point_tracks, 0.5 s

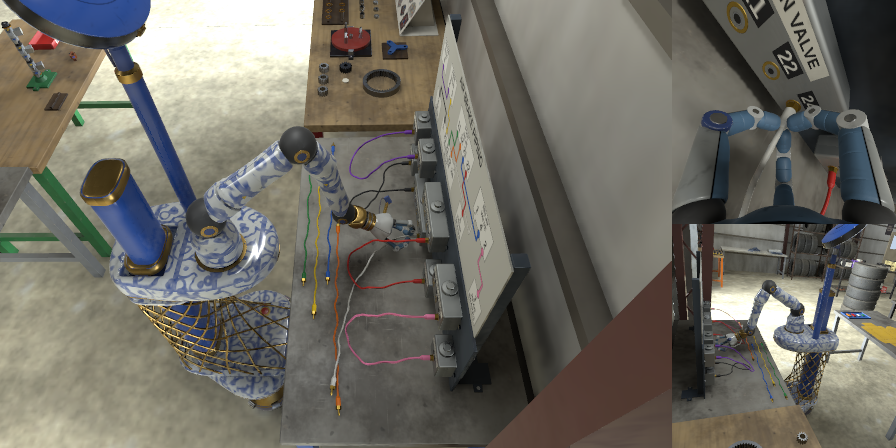R 247 41 1487, 89 31 33, 18 44 -88, 10, tips 0 -13 132, 12 6 129, -11 6 132. Base. Camera 1305, -3 -59 -81
0: (378.5, 224.4, 1.448)
1: (408.3, 233.3, 1.501)
2: (411.2, 237.5, 1.474)
3: (0.000, -0.013, 0.132)
4: (0.012, 0.006, 0.129)
5: (-0.011, 0.006, 0.132)
base: (0.000, 0.000, 0.000)

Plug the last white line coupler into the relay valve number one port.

0: (377.8, 224.0, 1.447)
1: (406.8, 231.8, 1.507)
2: (411.4, 238.4, 1.466)
3: (0.000, -0.022, 0.133)
4: (0.019, 0.011, 0.132)
5: (-0.018, 0.011, 0.132)
